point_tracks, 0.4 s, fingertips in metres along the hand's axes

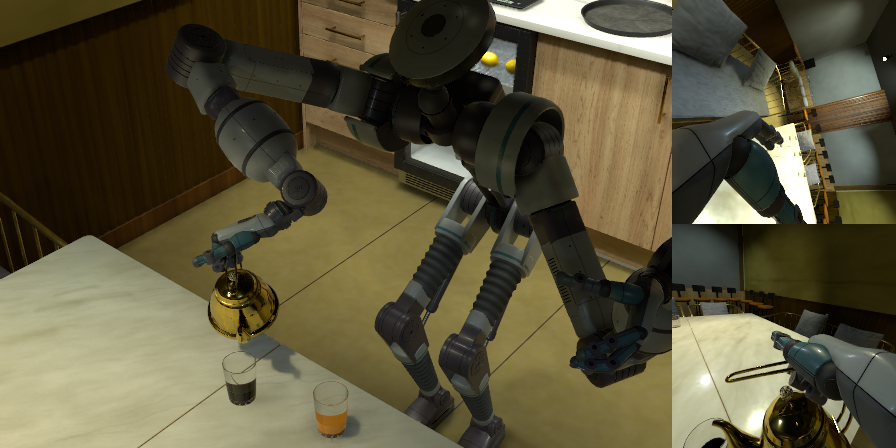R -227 128 1872, -22 97 9, -98 -22 -1, 0, tips 84 117 99, 33 58 73, 7 55 67. L 383 149 1454, -99 -3 -13, -6 -82 58, 119, tips 21 13 152, 30 -130 154, 6 -130 154. Camera 2050, -2 -84 -54
0: (236.9, 228.8, 1.861)
1: (229.3, 286.4, 1.872)
2: (219.9, 284.3, 1.871)
3 thumb: (0.084, 0.117, 0.099)
4 index: (0.033, 0.058, 0.073)
5 middle: (0.007, 0.055, 0.067)
10: (645.4, 317.0, 1.470)
11: (565.6, 279.2, 1.494)
12: (583.8, 355.2, 1.414)
13 thumb: (0.021, 0.013, 0.152)
14 index: (0.030, -0.130, 0.154)
15 middle: (0.006, -0.130, 0.154)

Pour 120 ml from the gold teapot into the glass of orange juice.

0: (236.7, 228.9, 1.855)
1: (229.6, 286.3, 1.871)
2: (220.1, 284.2, 1.870)
3 thumb: (0.084, 0.118, 0.099)
4 index: (0.033, 0.060, 0.071)
5 middle: (0.007, 0.057, 0.067)
10: (645.7, 316.6, 1.470)
11: (566.0, 278.8, 1.494)
12: (584.2, 354.8, 1.414)
